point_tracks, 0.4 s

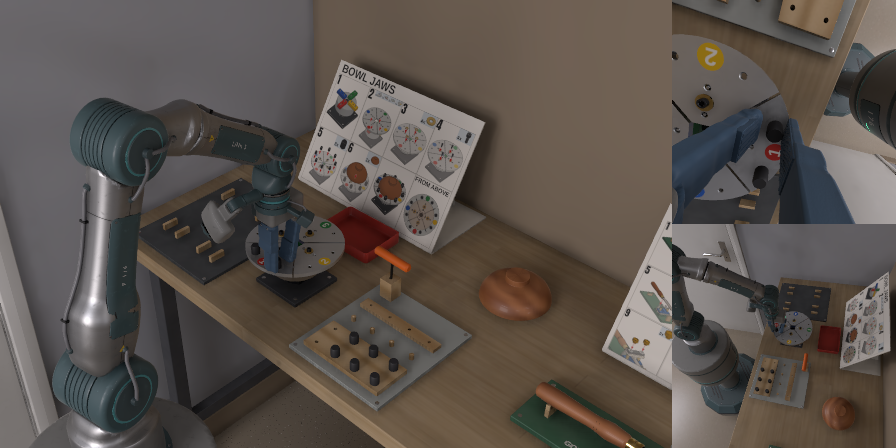R -120 76 1765, -3 82 57, -71 38 -59, 25. Base. Camera 1202, -1 -81 -59
0: (271.9, 210.6, 1.697)
1: (281.2, 257.6, 1.778)
2: (263.6, 267.1, 1.752)
base: (0.000, 0.000, 0.000)

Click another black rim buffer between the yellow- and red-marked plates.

0: (275.6, 201.3, 1.672)
1: (285.1, 249.2, 1.754)
2: (267.3, 258.8, 1.728)
